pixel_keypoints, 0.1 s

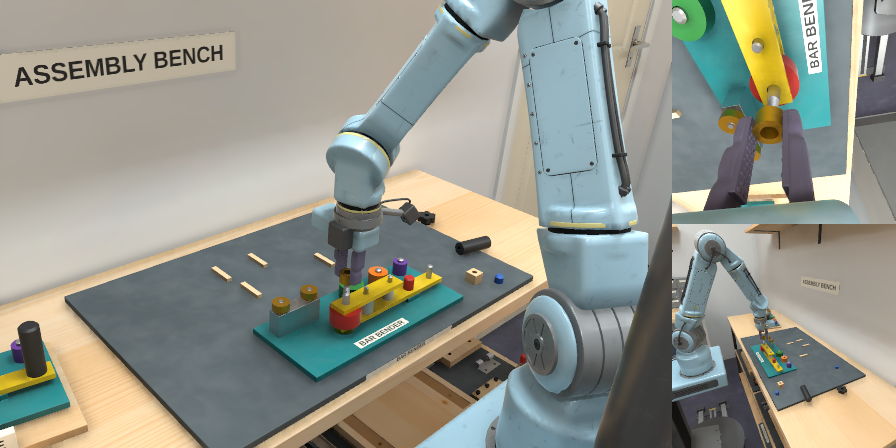R 26 76 964, -6 89 45, 68 36 -64, 21. Base. Camera 622, 5 -89 -44

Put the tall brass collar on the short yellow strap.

R521477506508579503523592509 B500500500
